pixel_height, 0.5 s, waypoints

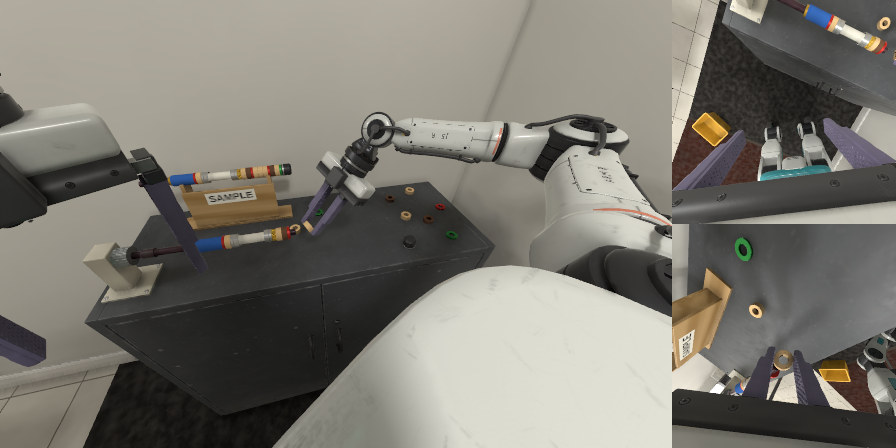R -58 366 426, -56 82 -14, 63 31 -71, 30. L -214 207 129, 0 100 0, 72 0 70, 128. Head -44 40. Camera 456, 0 65 76, 100 0 0

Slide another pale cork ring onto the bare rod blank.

R306230083446547527490 L124296249500500500500 E500500
